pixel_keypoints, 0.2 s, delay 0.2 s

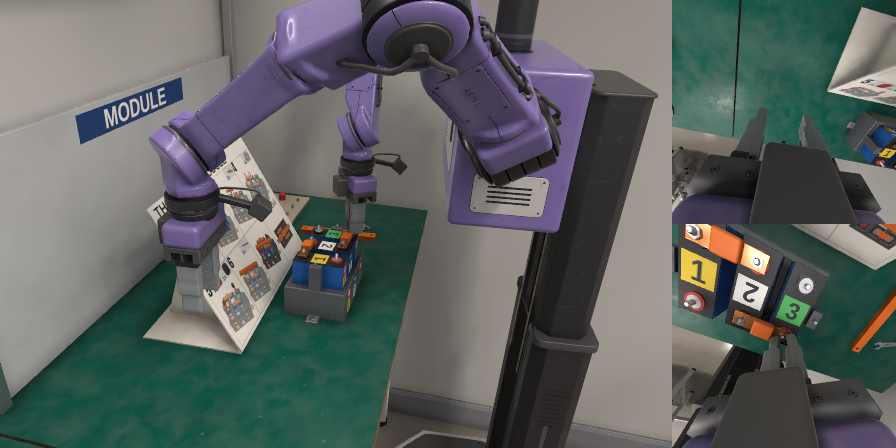R 39 5 1136, -3 90 44, -35 -42 84, 10. L -188 95 757, -3 90 44, 18 -42 89, 46. Base. Camera 1435, 3 -90 -44

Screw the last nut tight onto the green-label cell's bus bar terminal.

R517420505524503508505496501 L358484501375581501356619501 B500500500
